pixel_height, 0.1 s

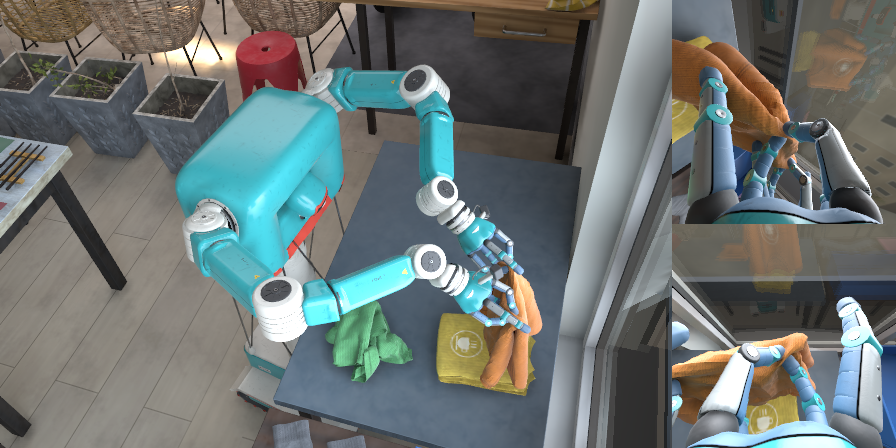R 224 1093 707, 78 57 -25, -61 59 -53, 0, tips 0 -7 121, 75 0 122, 0 5 118, -76 0 122. L 239 1096 828, 65 57 -50, 75 -38 54, 0, tips 0 7 120, 83 0 119, 0 -5 119, -75 0 122. Base. Camera 1369, -9 74 67, 99 12 0

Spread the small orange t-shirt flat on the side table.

R512306297500500501500t500526478i501500500m500470471r500500500 L509258294501499501500t500477481i502500499m500531470r500500500 B500500500
